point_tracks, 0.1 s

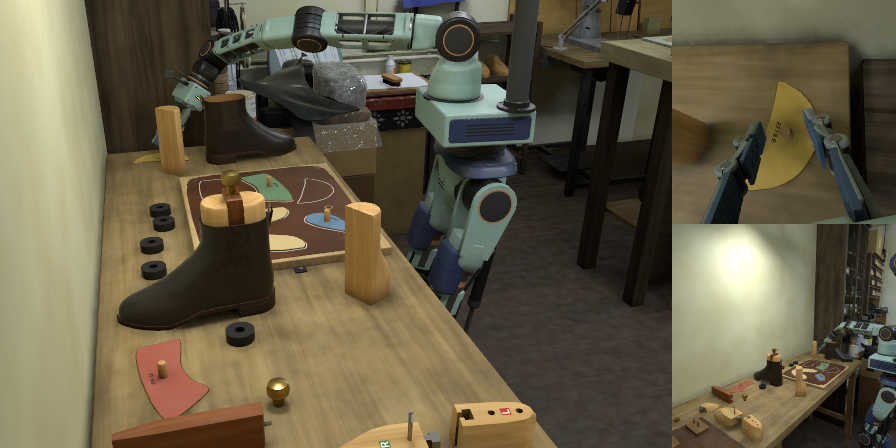R -486 -234 1946, -52 86 1, -57 -35 75, 48. Base. Camera 658, 0 -91 -42
0: (184.3, 103.2, 1.945)
1: (167.0, 142.9, 1.921)
2: (157.8, 136.7, 1.971)
base: (0.000, 0.000, 0.000)

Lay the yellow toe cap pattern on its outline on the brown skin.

0: (184.7, 107.0, 1.950)
1: (167.4, 146.7, 1.925)
2: (158.2, 140.4, 1.976)
